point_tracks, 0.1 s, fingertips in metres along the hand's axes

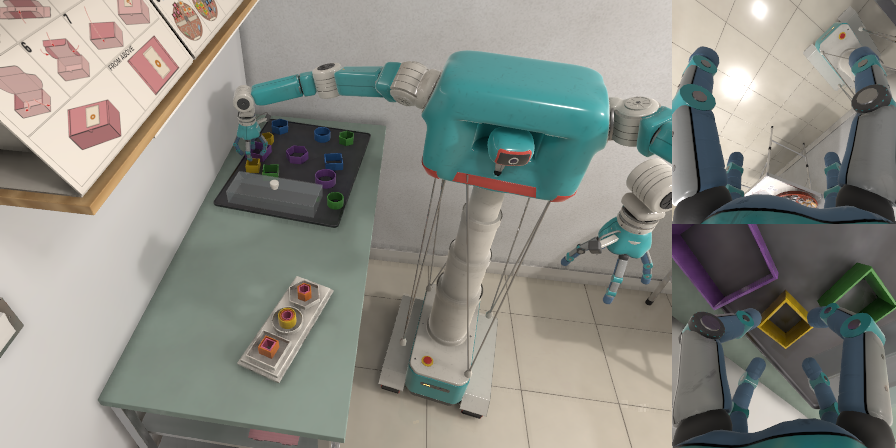R -304 -258 1705, -1 72 69, -1 69 -72, 56, tips 0 -35 123, 35 0 123, 0 35 123, -35 0 123. L 528 90 929, -1 72 70, -95 -22 22, 126, tips 0 73 123, 73 0 123, 0 -73 123, -73 0 123. Base. Camera 1929, 1 -72 -69
0: (246.6, 122.4, 1.622)
1: (252.1, 145.2, 1.733)
2: (249.1, 157.6, 1.678)
3 thumb: (0.000, -0.035, 0.123)
4 index: (0.035, 0.000, 0.123)
5 middle: (0.000, 0.035, 0.123)
6 ring: (-0.035, 0.000, 0.123)
10: (631.4, 225.1, 0.845)
11: (564.9, 260.0, 0.944)
12: (644.9, 278.1, 0.913)
13 thumb: (0.000, 0.073, 0.123)
14 index: (0.073, 0.000, 0.123)
15 middle: (0.000, -0.073, 0.123)
16 ring: (-0.073, 0.000, 0.123)
base: (0.000, 0.000, 0.000)

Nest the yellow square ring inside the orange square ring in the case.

0: (246.8, 127.9, 1.633)
1: (252.2, 150.7, 1.742)
2: (249.4, 162.3, 1.691)
3 thumb: (0.000, -0.033, 0.123)
4 index: (0.033, 0.000, 0.123)
5 middle: (0.000, 0.034, 0.123)
6 ring: (-0.033, 0.000, 0.123)
10: (631.3, 225.2, 0.845)
11: (564.8, 260.0, 0.944)
12: (644.8, 278.1, 0.913)
